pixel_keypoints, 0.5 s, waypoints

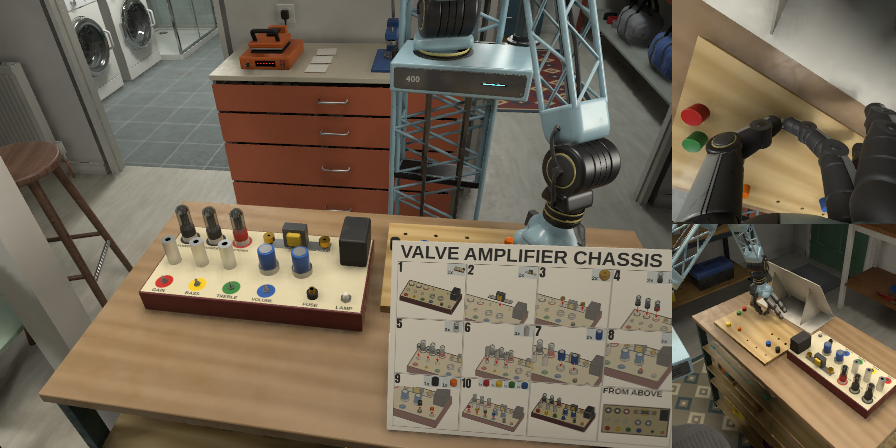R 375 132 887, -2 80 59, -94 20 -29, 1, tips 0 -15 176, 30 110 169, 0 9 178, -30 112 167. Base. Camera 708, -5 -79 -61

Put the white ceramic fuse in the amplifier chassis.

R705494475691570475685573477t500508497i500491506m500485493r500487508 B500500500
